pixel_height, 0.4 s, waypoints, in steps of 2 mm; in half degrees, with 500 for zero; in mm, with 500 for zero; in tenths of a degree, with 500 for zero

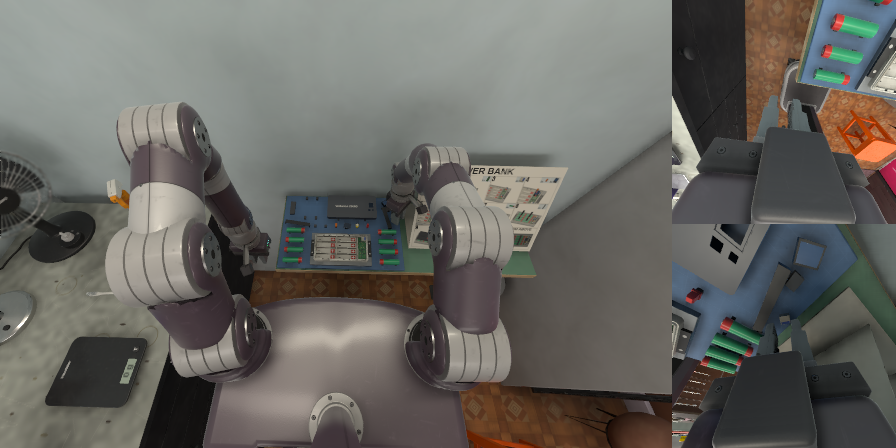R 222 808 494, 10 99 -9, 67 0 74, 22. L -231 742 312, 0 100 0, 100 0 -3, 19. Base. Camera 1727, 0 86 50, 100 0 0

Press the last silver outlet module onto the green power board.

R397219453 L259257492500500500500 B500500500
